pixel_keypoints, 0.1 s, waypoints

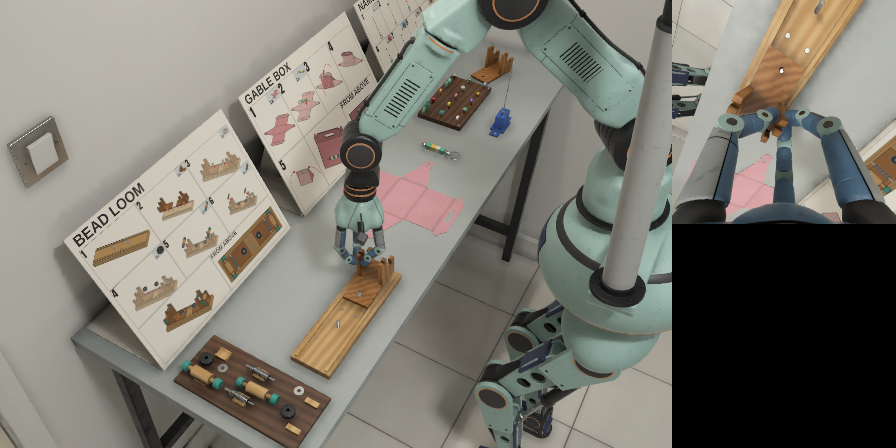R 42 65 1342, -1 80 60, -88 -29 38, 3, tips 0 -14 146, 6 4 145, -7 4 145. Base. Camera 1070, 0 -71 -71

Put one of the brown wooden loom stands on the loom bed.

R522476502525553503516548502t500521488i493485492m505486494 B500500500
